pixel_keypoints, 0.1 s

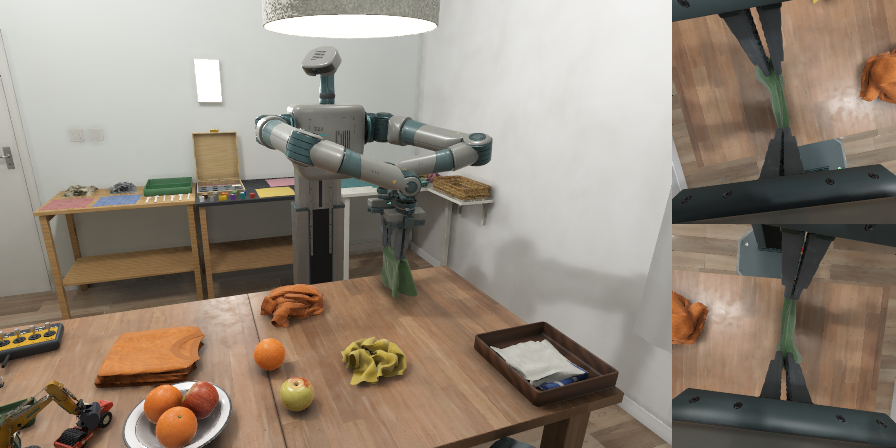R 216 106 1394, -3 90 43, 97 -7 23, 8. L 185 70 1504, 3 98 20, -97 7 -22, 3. Base. Camera 712, 0 -95 -32

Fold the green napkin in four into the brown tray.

R564488488558537490563537488 L551470492546519492555519492 B500500500
